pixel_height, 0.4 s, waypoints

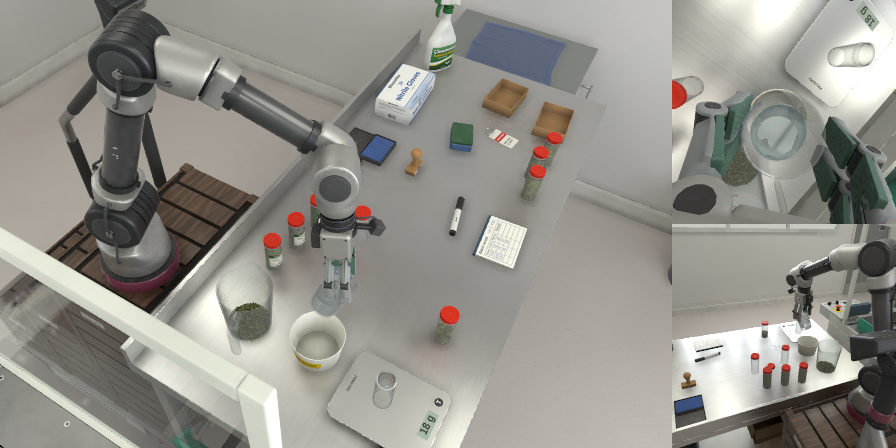R 40 920 640, 7 98 -19, -15 -18 -97, 68. Camera 1154, 3 76 65, 100 -3 0

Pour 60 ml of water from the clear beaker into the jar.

R348328236500486512494
